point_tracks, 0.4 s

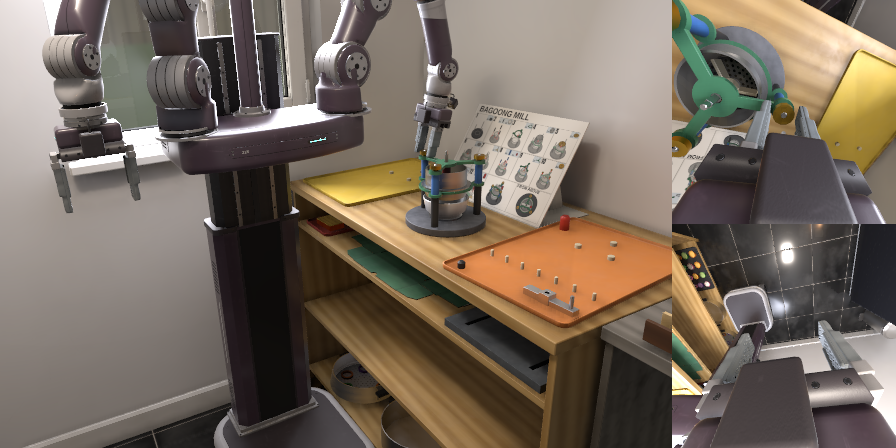R -387 -43 918, 5 93 36, -88 21 -42, 94. L 251 -207 1552, -15 92 35, -58 -37 73, 37. Base. Camera 572, -5 -93 -36
0: (86.0, 124.6, 0.874)
1: (136.9, 190.4, 0.942)
2: (63.9, 203.6, 0.894)
10: (433.7, 106.3, 1.510)
11: (417.6, 146.4, 1.573)
12: (431.8, 152.0, 1.531)
base: (0.000, 0.000, 0.000)

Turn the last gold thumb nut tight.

0: (85.8, 124.8, 0.874)
1: (136.8, 190.5, 0.941)
2: (63.8, 203.8, 0.893)
10: (433.9, 106.6, 1.509)
11: (414.6, 147.3, 1.557)
12: (434.8, 151.6, 1.545)
